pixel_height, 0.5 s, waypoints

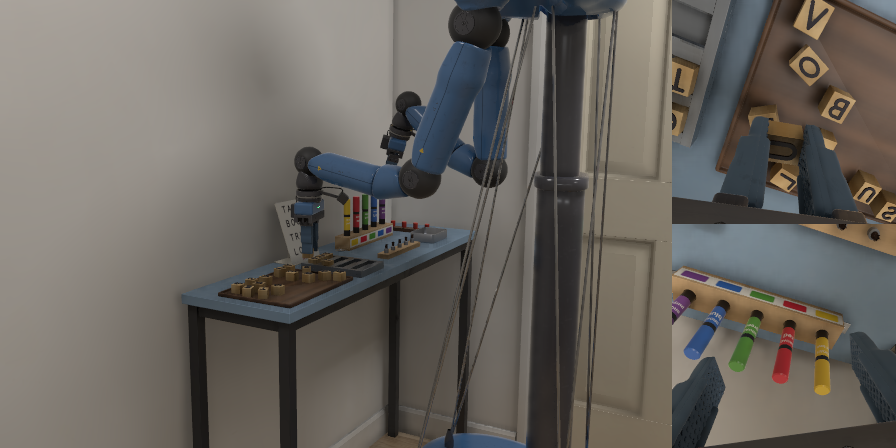R 155 307 2428, -24 95 21, -11 19 -98, 94. L -69 448 2055, 0 100 0, -32 0 -95, 25. Base. Camera 531, 0 18 98, 100 0 0

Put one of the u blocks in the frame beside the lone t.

R387174224 L326241081500389500475 B500500500
